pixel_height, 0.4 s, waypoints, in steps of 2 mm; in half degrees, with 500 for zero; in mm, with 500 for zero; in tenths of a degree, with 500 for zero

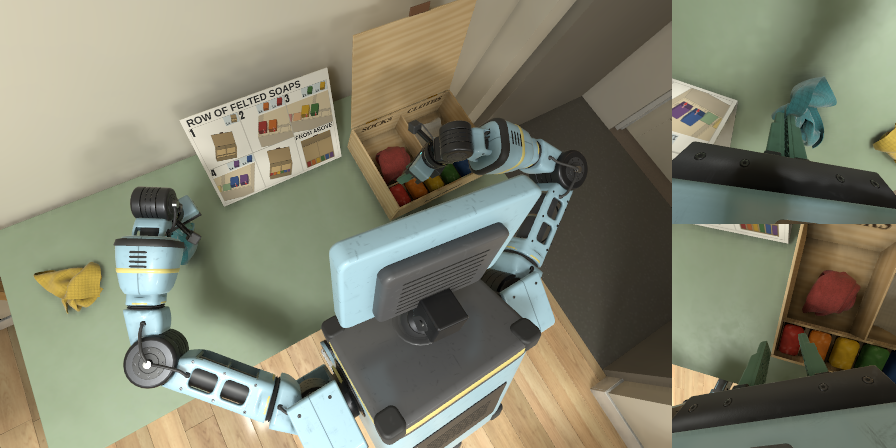R 281 839 418, -24 97 8, 58 7 81, 40. L -308 911 270, -1 100 7, -82 4 -57, 2. Base. Camera 1868, 10 95 30, 99 -10 0

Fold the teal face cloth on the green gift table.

R405172514 L178220513512500500501 B500500500
